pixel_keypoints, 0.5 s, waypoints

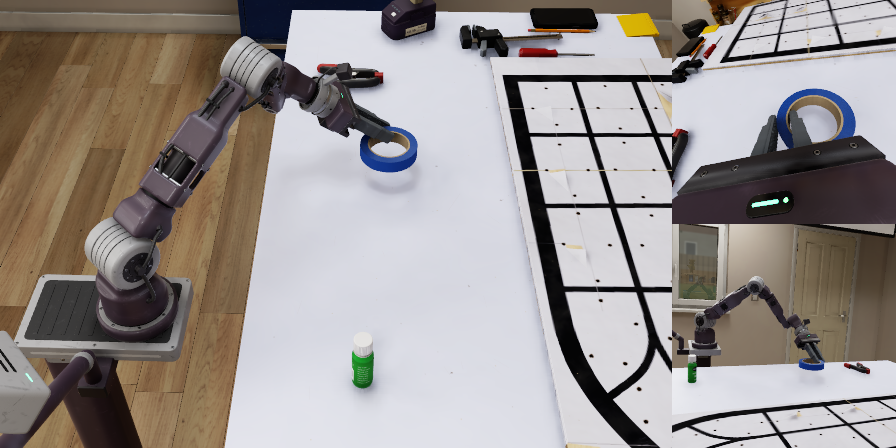R 96 -185 1603, 77 32 56, 22 69 -69, 22. Camera 1073, -1 -71 -70

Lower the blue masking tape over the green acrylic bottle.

R501350398553409374551419383
